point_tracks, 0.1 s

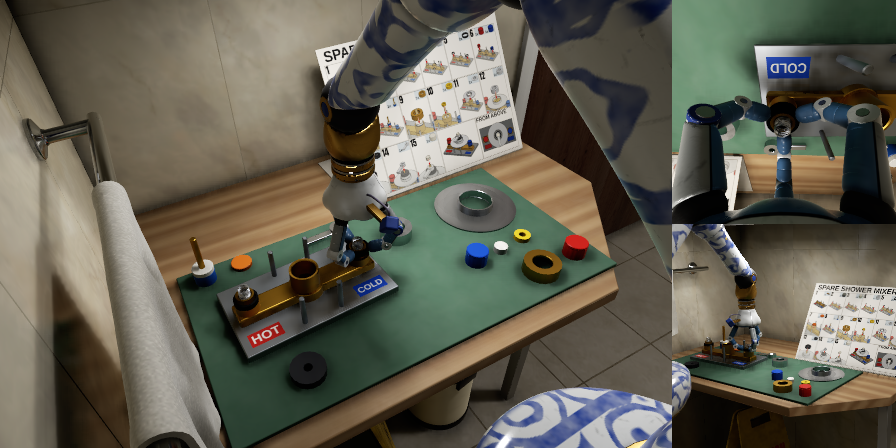R 33 42 747, 6 77 64, -100 3 5, 31, tips 0 -25 131, 20 11 131, -20 12 131. Camera 566, -6 -77 -64
0: (353.1, 187.5, 0.671)
1: (372.1, 249.2, 0.746)
2: (339.6, 250.3, 0.748)
3: (0.000, -0.025, 0.131)
4: (0.020, 0.011, 0.131)
5: (-0.020, 0.012, 0.131)

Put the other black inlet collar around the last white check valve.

0: (353.2, 190.3, 0.674)
1: (367.3, 251.6, 0.749)
2: (344.5, 252.3, 0.751)
3: (0.000, -0.023, 0.131)
4: (0.016, 0.009, 0.129)
5: (-0.017, 0.010, 0.129)
